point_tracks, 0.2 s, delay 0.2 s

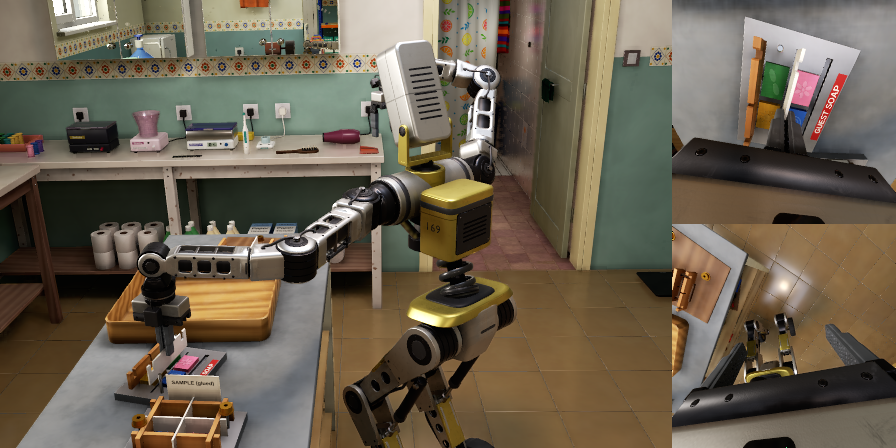R 164 -290 2091, 3 94 35, 75 -25 61, 110. L -364 268 1461, 3 93 35, 96 7 -27, 2. Base. Camera 831, -3 -94 -35
0: (388.3, 89.5, 2.049)
1: (373.2, 132.3, 2.051)
2: (402.8, 125.3, 2.131)
10: (159.1, 297.6, 1.419)
11: (170.6, 348.2, 1.458)
12: (161.3, 347.0, 1.464)
base: (0.000, 0.000, 0.000)

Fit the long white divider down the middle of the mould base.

0: (388.3, 89.6, 2.049)
1: (373.2, 132.3, 2.051)
2: (402.9, 125.3, 2.131)
10: (159.3, 299.0, 1.420)
11: (170.3, 349.4, 1.460)
12: (161.9, 348.3, 1.466)
